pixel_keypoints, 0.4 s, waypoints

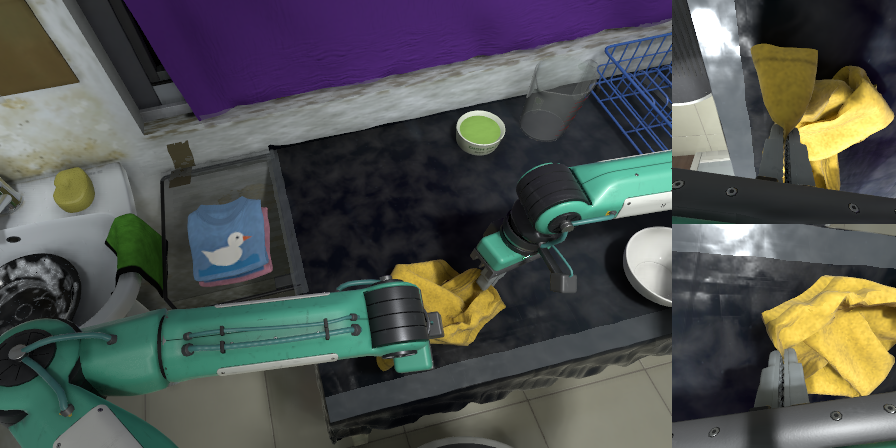R 251 94 745, -14 61 78, -88 28 -38, 2. L 130 175 704, 31 31 90, -10 -93 36, 3. Base. Camera 1536, -6 -53 -85

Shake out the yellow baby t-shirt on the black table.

R702497438667562447657563452 L565626441576632452578650454 B499500500
